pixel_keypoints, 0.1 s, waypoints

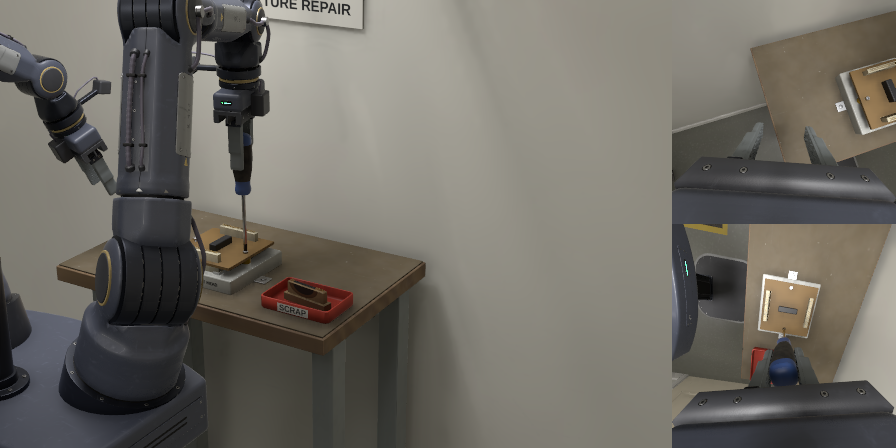R -152 -105 1800, 0 93 36, 28 -35 90, 29. L -409 -74 1962, 34 75 57, 60 29 -74, 58. Base. Camera 769, 0 -93 -37

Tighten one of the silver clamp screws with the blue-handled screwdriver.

R403297501400406510411403492 L235354500 B500500500
